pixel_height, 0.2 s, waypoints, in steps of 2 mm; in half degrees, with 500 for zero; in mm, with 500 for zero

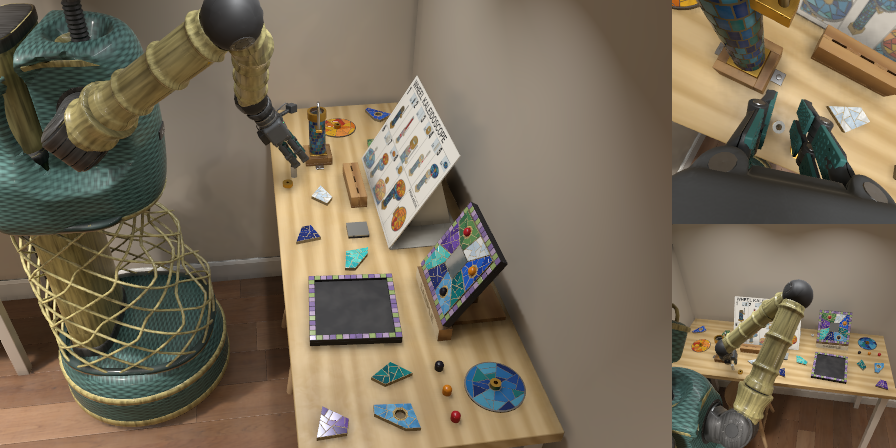R -113 958 1513, 47 87 16, 30 1 -95, 29. Camera 1808, 0 62 78, 100 0 0

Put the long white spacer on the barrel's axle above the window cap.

R296159417500499499471
